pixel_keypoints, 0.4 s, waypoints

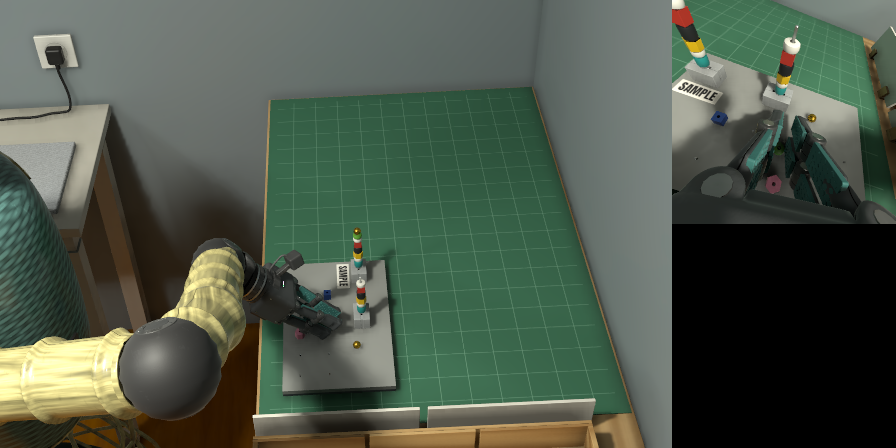R -20 168 1702, 74 44 50, 10 67 -74, 14. Camera 1315, -4 -74 -67

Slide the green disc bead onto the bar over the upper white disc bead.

R435587494488621493489639495
